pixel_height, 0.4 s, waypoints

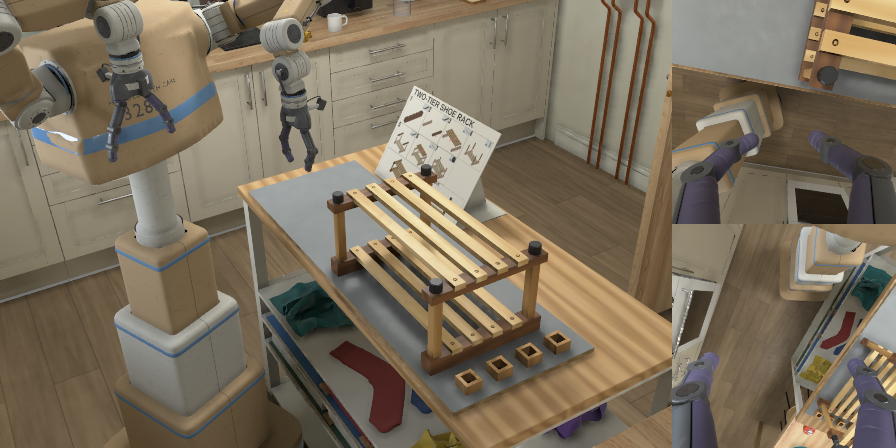R -412 635 1359, 0 100 0, 61 0 80, 126, tips 0 -74 146, 0 74 147. L -129 832 1625, 0 100 0, 66 0 -76, 50, tips 0 33 146, 0 -33 146. Base. Camera 1161, -3 53 85, 100 5 0

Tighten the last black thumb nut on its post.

Ri500500500 L298160329500500500501i500500500 B500500500
